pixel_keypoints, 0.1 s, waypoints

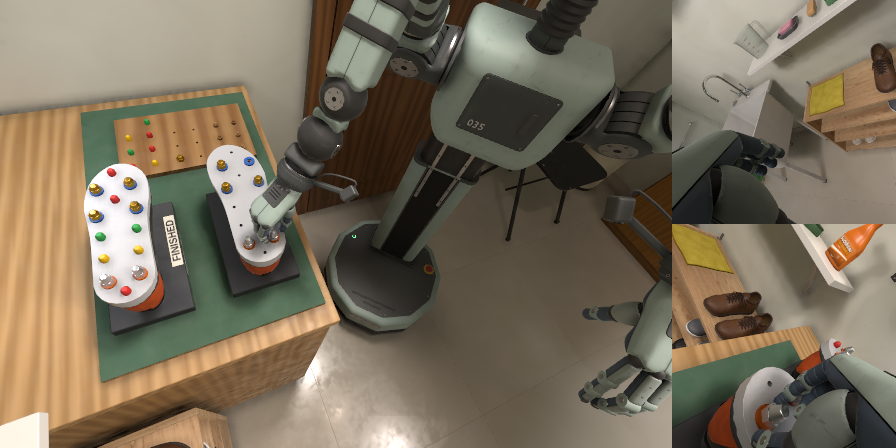R -113 17 619, -15 51 84, -73 52 -44, 14, tips 12 20 105, 13 58 106, 5 36 63, -8 34 55. L 292 147 386, -15 51 84, 38 -76 53, 81, tips 13 10 103, 18 -89 104, 3 -89 105, -11 -90 102. Base. Camera 737, 15 -52 -84

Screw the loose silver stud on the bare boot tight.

R437454500441504500433522500t500500500i500500500m500500500r500500500 L860650500753632500755758499 B500500500
